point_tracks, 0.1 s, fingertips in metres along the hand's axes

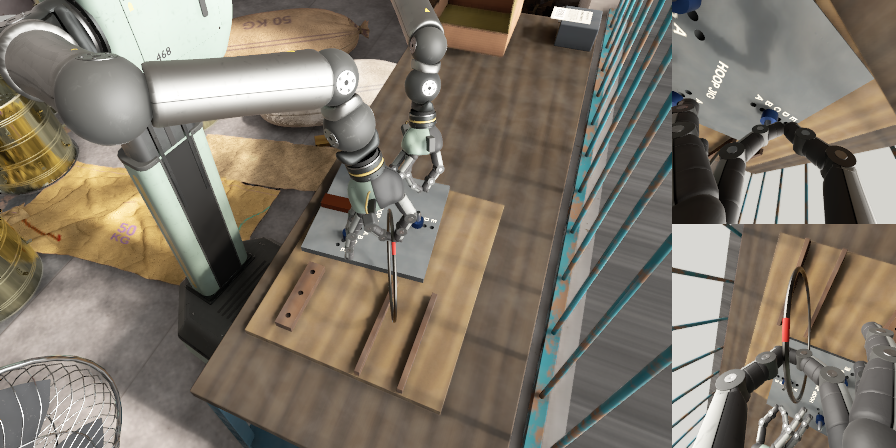R 104 19 834, 36 71 61, -93 23 28, 0, tips 0 -5 144, 23 85 141, 0 2 145, -23 86 141. L 203 -90 1115, 8 89 45, 97 -18 18, 0, tips 0 8 144, 23 -91 138, 0 -6 146, -23 -91 138. Base. Camera 929, -6 -62 -78
0: (372.3, 182.5, 0.761)
1: (399.1, 232.7, 0.831)
2: (388.2, 235.3, 0.837)
3 thumb: (0.000, -0.005, 0.144)
4 index: (0.023, 0.085, 0.141)
5 middle: (0.000, 0.002, 0.145)
6 ring: (-0.023, 0.086, 0.141)
10: (421.3, 135.6, 1.061)
11: (425.0, 184.3, 1.117)
12: (417.1, 185.6, 1.114)
13 thumb: (0.000, 0.008, 0.144)
14 index: (0.023, -0.091, 0.138)
15 middle: (0.000, -0.006, 0.146)
16 ring: (-0.023, -0.091, 0.138)
base: (0.000, 0.000, 0.000)

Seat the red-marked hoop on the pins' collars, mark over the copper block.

0: (397.0, 192.8, 0.745)
1: (424.5, 242.6, 0.814)
2: (413.3, 244.5, 0.821)
3 thumb: (0.000, -0.002, 0.142)
4 index: (0.023, 0.080, 0.144)
5 middle: (0.000, -0.003, 0.143)
6 ring: (-0.023, 0.079, 0.144)
10: (421.2, 135.6, 1.061)
11: (424.9, 184.2, 1.117)
12: (417.0, 185.6, 1.114)
13 thumb: (0.000, 0.007, 0.143)
14 index: (0.023, -0.090, 0.138)
15 middle: (0.000, -0.003, 0.145)
16 ring: (-0.023, -0.090, 0.138)
